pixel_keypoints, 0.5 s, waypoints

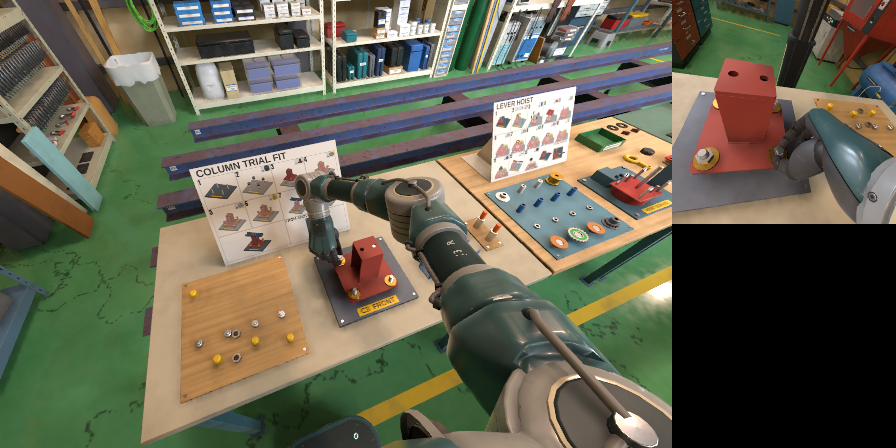R 9 96 750, 34 63 70, -8 76 -64, 6, tips 16 32 124, 16 61 124, 6 44 65, -10 42 58, -22 41 53. Base. Head -20 49. Camera 1557, 0 -65 -76

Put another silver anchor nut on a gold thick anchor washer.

R491499528504544497501549508t501508498i501493498m500501498r500500499l500501498 B500500500
